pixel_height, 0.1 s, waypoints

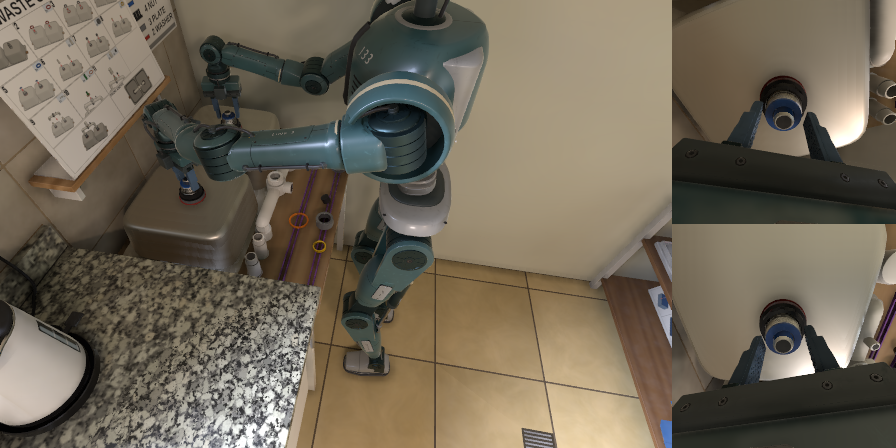R -335 730 1077, 1 100 -1, 100 -1 6, 49. L -389 731 761, 1 100 1, 77 0 -64, 52. Base. Camera 927, 2 77 64, 100 -2 0

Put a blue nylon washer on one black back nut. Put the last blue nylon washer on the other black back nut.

R227113195500500500506 L186180197500499500503 B500500500
